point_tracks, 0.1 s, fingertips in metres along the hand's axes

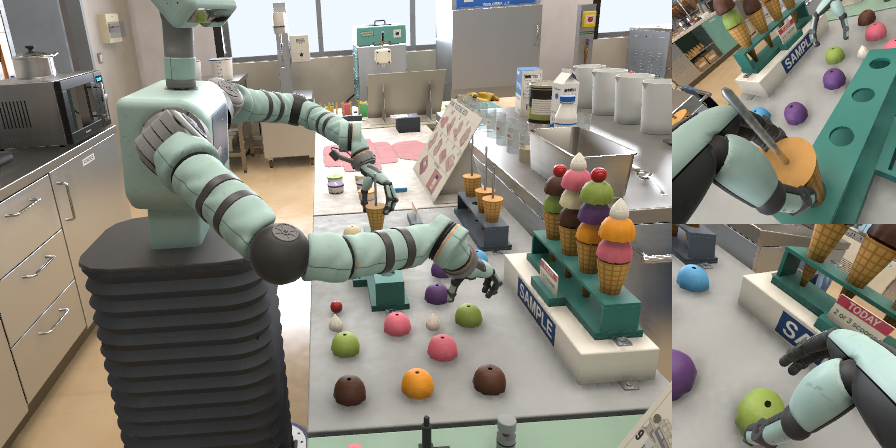R 260 136 1107, -5 74 67, 96 -16 25, 64, tips 13 1 105, 18 78 106, 4 78 105. L 100 -37 1413, -9 99 7, -88 -11 47, 41, tips 13 -12 104, 18 -66 105, 3 -65 105. Base. Camera 1398, -6 -93 -35
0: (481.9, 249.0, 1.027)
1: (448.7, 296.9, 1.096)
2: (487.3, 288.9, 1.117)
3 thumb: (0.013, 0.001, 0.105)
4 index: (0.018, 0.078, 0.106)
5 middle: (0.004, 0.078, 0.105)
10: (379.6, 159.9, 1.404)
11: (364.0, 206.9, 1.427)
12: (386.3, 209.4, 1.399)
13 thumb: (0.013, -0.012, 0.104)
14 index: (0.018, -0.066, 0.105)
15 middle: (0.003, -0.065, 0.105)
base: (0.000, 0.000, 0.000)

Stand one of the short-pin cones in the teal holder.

0: (481.8, 249.0, 1.027)
1: (448.6, 296.9, 1.096)
2: (487.2, 288.9, 1.117)
10: (379.7, 164.0, 1.408)
11: (366.8, 211.1, 1.428)
12: (383.8, 213.0, 1.406)
13 thumb: (0.014, -0.026, 0.102)
14 index: (0.018, -0.058, 0.104)
15 middle: (0.003, -0.060, 0.104)
